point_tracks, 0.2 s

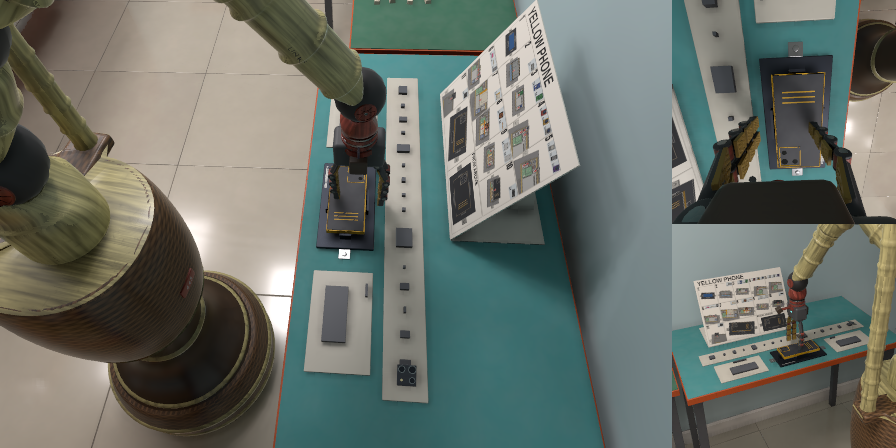R 48 -67 940, 4 49 87, -100 -4 7, 79. Base. Camera 835, -3 -50 -86
0: (358.2, 155.9, 0.836)
1: (381.6, 192.0, 0.937)
2: (334.2, 190.3, 0.944)
base: (0.000, 0.000, 0.000)

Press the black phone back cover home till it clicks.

0: (370.1, 155.6, 0.837)
1: (391.7, 192.6, 0.938)
2: (344.4, 190.8, 0.944)
